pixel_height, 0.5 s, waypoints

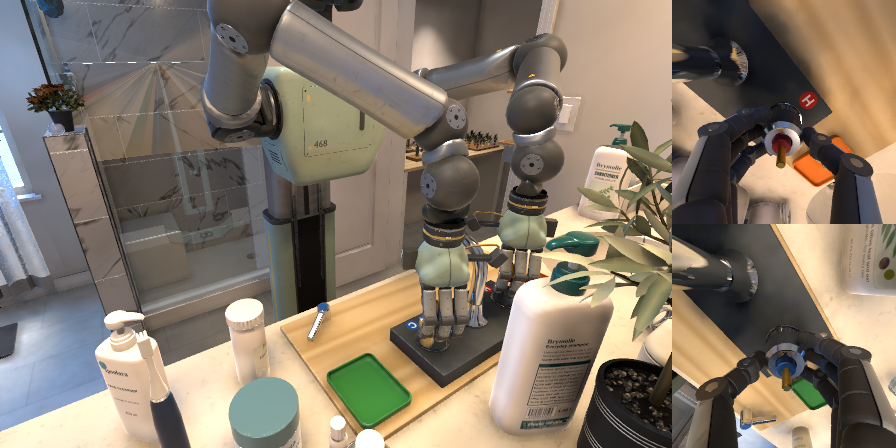R 154 384 461, 0 100 -1, 3 -1 -100, 43, tips 0 -29 146, 23 23 146, 0 32 147, -23 23 146. L 325 383 569, -1 100 0, 24 0 97, 43, tips 0 29 145, 23 -23 147, 0 -31 147, -23 -23 147. Base. Camera 467, -1 41 91, 100 1 0

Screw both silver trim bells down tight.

R433319083500591500483t500530488i500487496m500477494r500488496 L509280083499590501483t500478491i500506497m500518495r500509497 B500500500
